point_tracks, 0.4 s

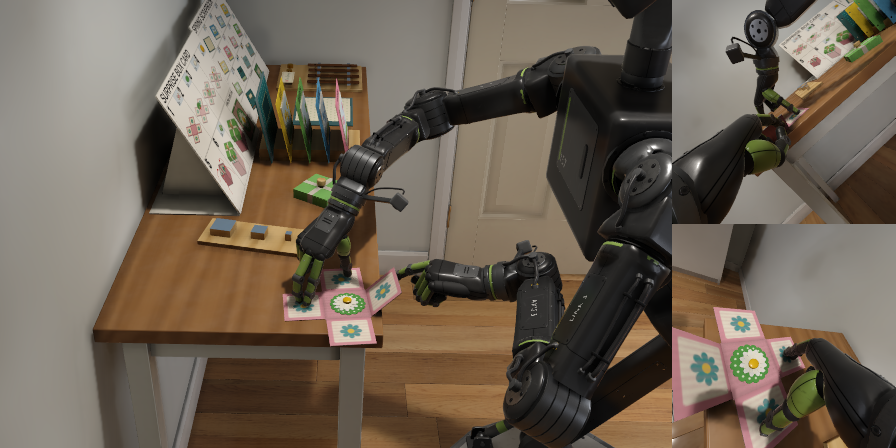R -18 109 1381, -3 87 49, -66 35 -66, 96, tips 15 -13 123, 23 105 124, 6 107 125, -10 40 66, -22 39 60. L 149 141 1360, -52 64 57, 81 59 8, 0, tips 33 -78 95, 29 -109 122, 5 -40 64, -10 -38 58, -22 -37 55. Base. Camera 1626, 2 -85 -52
0: (327.0, 225.9, 1.322)
1: (346.1, 271.0, 1.419)
2: (303.0, 296.8, 1.343)
3: (0.015, -0.013, 0.123)
4: (0.023, 0.105, 0.124)
5: (0.006, 0.107, 0.125)
6: (-0.010, 0.040, 0.066)
7: (-0.022, 0.039, 0.060)
10: (460.2, 261.2, 1.292)
11: (423.3, 305.6, 1.360)
12: (414.3, 299.1, 1.359)
13: (0.033, -0.078, 0.095)
14: (0.029, -0.109, 0.122)
15: (0.005, -0.040, 0.064)
16: (-0.010, -0.038, 0.058)
17: (-0.022, -0.037, 0.055)
base: (0.000, 0.000, 0.000)

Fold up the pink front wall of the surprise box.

0: (327.2, 227.1, 1.323)
1: (344.8, 272.9, 1.419)
2: (304.5, 297.1, 1.346)
3: (0.016, -0.008, 0.125)
5: (0.007, 0.107, 0.125)
6: (-0.010, 0.040, 0.065)
7: (-0.021, 0.039, 0.060)
10: (438.8, 261.6, 1.279)
11: (402.7, 306.5, 1.348)
12: (393.6, 299.9, 1.346)
14: (0.029, -0.110, 0.121)
17: (-0.021, -0.038, 0.055)
